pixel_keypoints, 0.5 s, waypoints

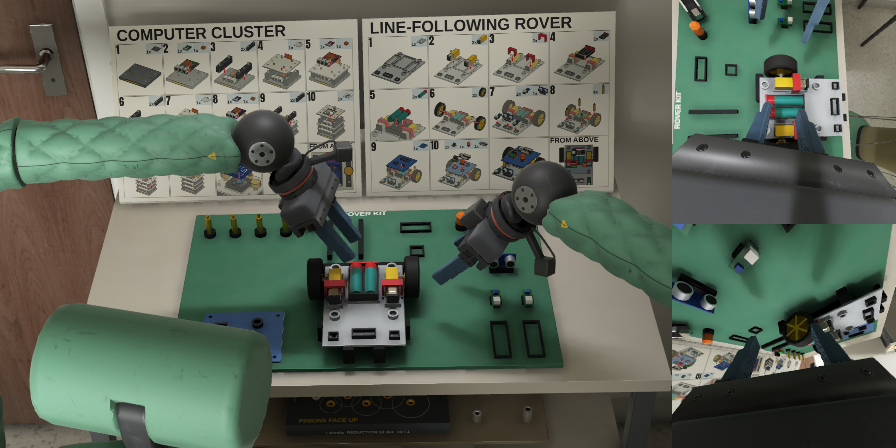R 174 52 1662, -52 45 73, -46 57 -68, 73. L 19 29 1656, 58 70 42, -23 63 -74, 34. Camera 1190, -4 -77 -64

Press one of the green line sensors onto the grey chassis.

R680480491681553479655563511 L481471516518567526522554510
